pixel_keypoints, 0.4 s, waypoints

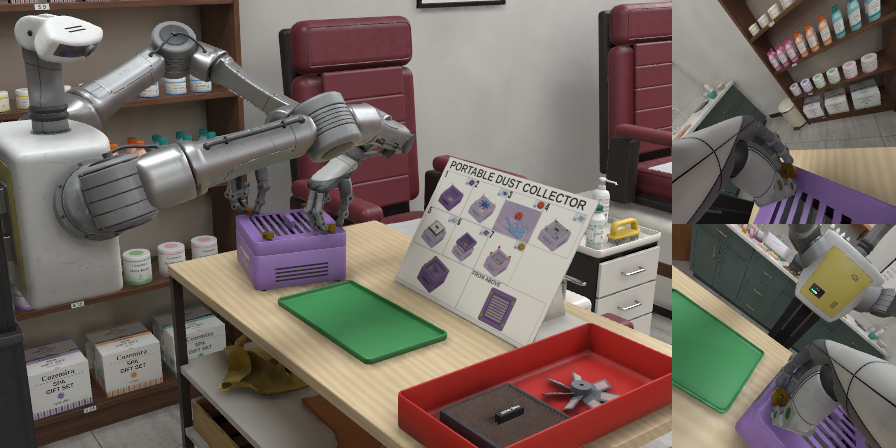R -11 -2 1742, 0 95 32, -85 17 -50, 27, tips 15 29 134, 26 72 135, 6 71 134, -11 47 60. L -201 -39 1866, 2 96 29, 93 9 -36, 18, tips 16 -34 134, 25 -68 135, 7 -68 135, -11 -44 67. Base. Camera 669, -1 -95 -31

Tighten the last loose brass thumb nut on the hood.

R493417501495491508492502492t499499500i500501500m501502501r500499507 L411399499414476498413472502t501486496i499506498m500506498r500499496 B500500500
